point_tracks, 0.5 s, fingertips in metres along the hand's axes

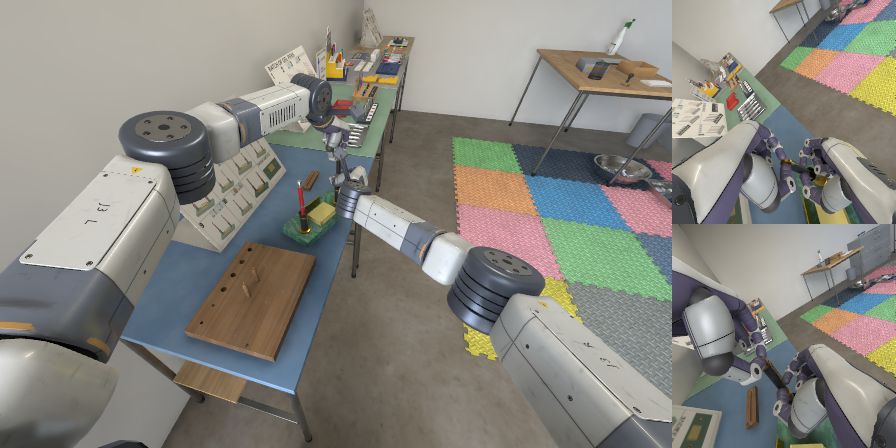R 5 -142 804, -56 -16 81, 78 -43 46, 1, tips 18 35 108, 19 57 109, 6 45 63, -10 43 56, -22 42 51. L 6 -183 765, 0 74 67, -45 60 -67, 1, tips 19 -35 106, 18 -58 109, 7 -45 63, -10 -43 56, -22 -42 51. Head 12 44. Camera 1350, 0 -72 -69
0: (363.2, 175.9, 0.707)
1: (334.0, 176.1, 0.799)
2: (339.6, 173.6, 0.809)
3 thumb: (0.018, 0.035, 0.108)
4 index: (0.019, 0.057, 0.109)
5 middle: (0.006, 0.045, 0.063)
6 ring: (-0.010, 0.043, 0.056)
7 little: (-0.022, 0.042, 0.051)
10: (337.5, 114.4, 0.684)
11: (335.4, 159.2, 0.758)
12: (338.6, 156.0, 0.771)
13 thumb: (0.019, -0.035, 0.106)
14 index: (0.018, -0.058, 0.109)
15 middle: (0.007, -0.045, 0.063)
16 ring: (-0.010, -0.043, 0.056)
17 little: (-0.022, -0.042, 0.051)
head: (0.206, 0.763)

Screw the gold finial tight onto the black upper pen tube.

0: (363.2, 175.8, 0.708)
1: (334.2, 176.1, 0.801)
2: (339.4, 173.7, 0.810)
3 thumb: (0.021, 0.064, 0.082)
4 index: (0.025, 0.032, 0.087)
7 little: (-0.021, 0.041, 0.052)
10: (337.8, 115.1, 0.686)
11: (334.9, 159.4, 0.761)
12: (339.9, 156.9, 0.772)
13 thumb: (0.022, -0.062, 0.086)
14 index: (0.025, -0.030, 0.085)
15 middle: (0.007, -0.044, 0.063)
16 ring: (-0.011, -0.043, 0.056)
